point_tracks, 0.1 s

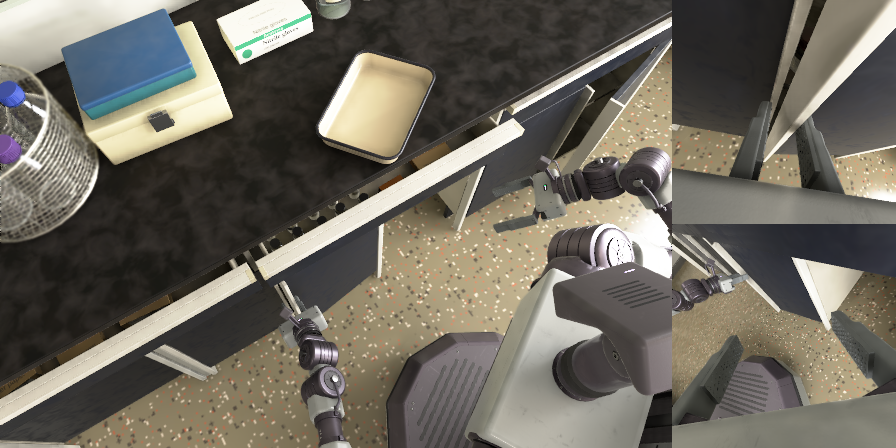R 384 -35 1147, -79 27 55, 18 -76 63, 104. L -125 210 1316, -37 -42 83, 87 -47 15, 27. Camera 1340, -7 -43 -90
0: (551.4, 192.6, 1.082)
1: (499.4, 228.1, 1.109)
2: (497.8, 189.1, 1.186)
10: (302.9, 327.4, 1.217)
11: (296.5, 296.6, 1.320)
12: (281.0, 305.3, 1.313)

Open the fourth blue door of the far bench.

0: (551.3, 192.9, 1.081)
1: (499.1, 228.3, 1.108)
2: (497.7, 189.3, 1.186)
10: (311.1, 340.5, 1.200)
11: (302.4, 308.9, 1.303)
12: (288.0, 317.6, 1.296)
